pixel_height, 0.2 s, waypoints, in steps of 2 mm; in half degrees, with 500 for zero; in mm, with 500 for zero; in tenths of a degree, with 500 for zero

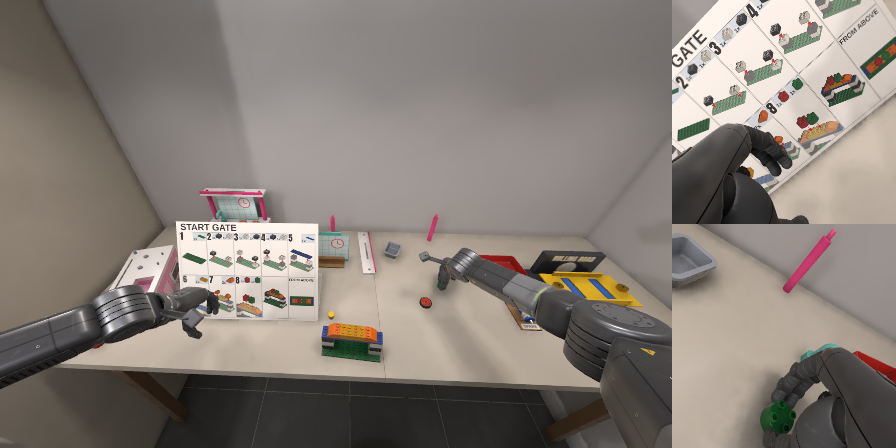R 371 665 546, 0 100 0, 40 0 92, 26, tips 15 24 125, 24 65 125, 6 66 125, -10 40 64, -21 39 58. L -324 552 332, 0 100 0, -11 0 -99, 48, tips 15 -15 124, 23 -78 125, 6 -78 125, -10 -40 66, -22 -39 59. Base. Camera 1485, 0 60 80, 100 0 0

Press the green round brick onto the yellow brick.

R442279415500499500486t500505499i499497499m500498499r500500497l501500499 L204320466500500500499t499500499i500500500m500500500r500500500l501500499 B500500500
